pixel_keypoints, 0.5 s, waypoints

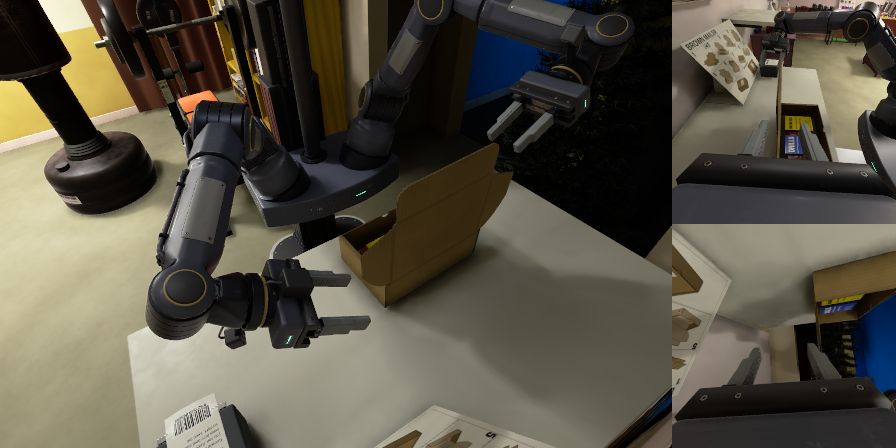R 21 110 495, 88 10 47, -31 -64 71, 66. L 295 -148 595, -71 71 4, -51 -54 67, 44. Base. Camera 611, -9 -72 -69

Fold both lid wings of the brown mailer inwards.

R433612501 L686353502631423478641433524 B500500500
